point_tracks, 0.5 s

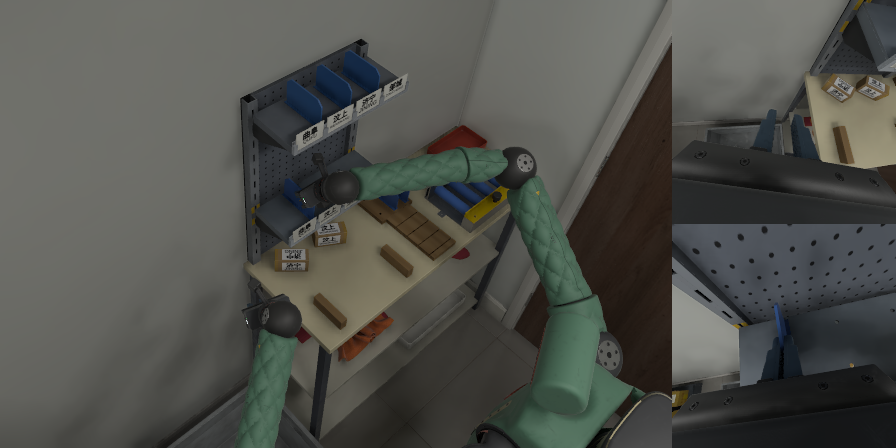R -98 -85 1800, -54 3 84, 73 -49 48, 3. L -202 207 1651, -39 -4 92, 88 -32 36, 22. Base. Camera 1656, 8 -64 -76
0: (322.4, 189.2, 1.699)
1: (296.5, 194.2, 1.794)
2: (302.7, 190.3, 1.805)
10: (269.7, 312.4, 1.541)
11: (263.3, 301.5, 1.659)
12: (248.0, 307.6, 1.644)
base: (0.000, 0.000, 0.000)

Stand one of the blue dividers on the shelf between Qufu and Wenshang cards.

0: (321.4, 194.0, 1.715)
1: (296.2, 198.4, 1.811)
2: (301.6, 195.0, 1.821)
10: (270.0, 312.5, 1.540)
11: (263.7, 301.5, 1.658)
12: (248.3, 307.6, 1.643)
